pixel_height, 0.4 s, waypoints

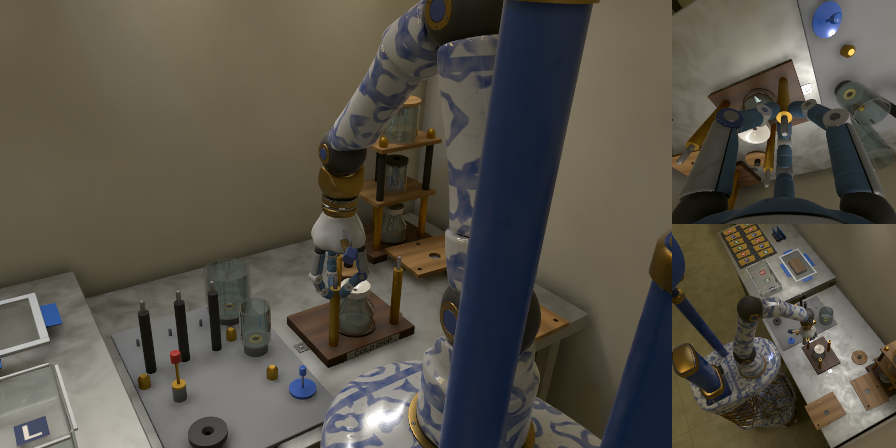R 15 533 848, -2 100 1, -95 -2 32, 13, tips 0 -14 146, 13 7 146, -12 8 146. Base. Camera 676, 1 43 90, 100 -3 0

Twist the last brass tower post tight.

R335287143499602501487t500511495i484493491m513491492 B500500500
